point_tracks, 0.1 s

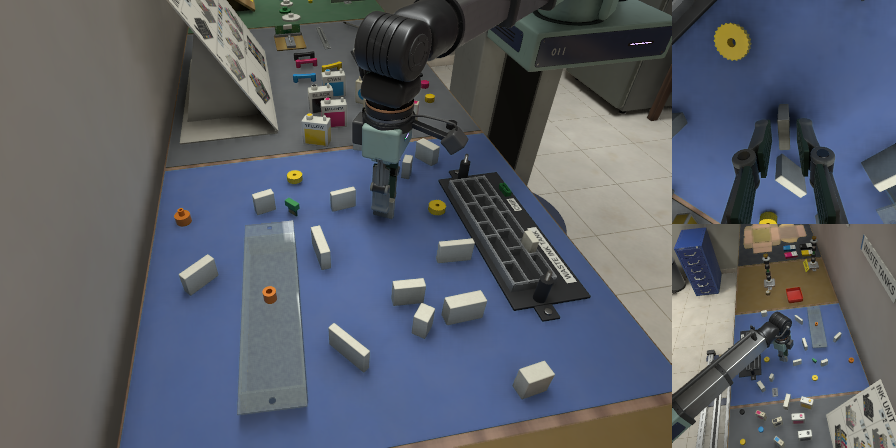R 74 -43 709, 3 74 67, -39 62 -68, 23. Base. Camera 480, -2 -75 -66
0: (387.4, 125.1, 0.629)
1: (387.9, 186.7, 0.724)
2: (378.8, 203.2, 0.695)
base: (0.000, 0.000, 0.000)

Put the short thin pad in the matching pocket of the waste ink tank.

0: (387.3, 127.1, 0.631)
1: (386.4, 190.8, 0.722)
2: (380.2, 202.2, 0.701)
